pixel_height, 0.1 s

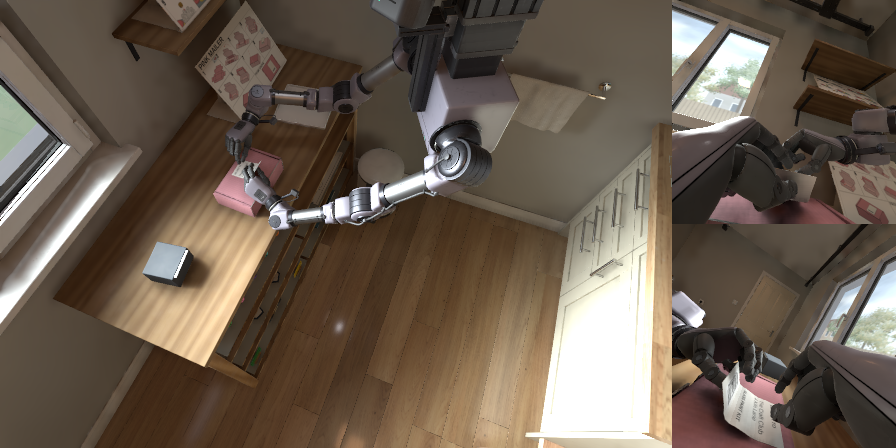R -373 1173 890, -18 80 -58, -45 -59 -67, 4, tips 15 33 124, 22 61 125, 5 43 74, -11 40 66, -27 37 59. L -316 1176 851, -30 21 93, 70 72 6, 15, tips 15 -32 124, 22 -62 126, 5 -62 125, -11 -40 66, -27 -37 59. Base. Camera 1286, -2 88 47, 100 2 0

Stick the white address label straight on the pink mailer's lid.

R238161108500500500501t500500500i500500500m500500500r500500500l500500500 L254168110500502499501t500501500i500500500m500500500r500500500l499500500 B500500500
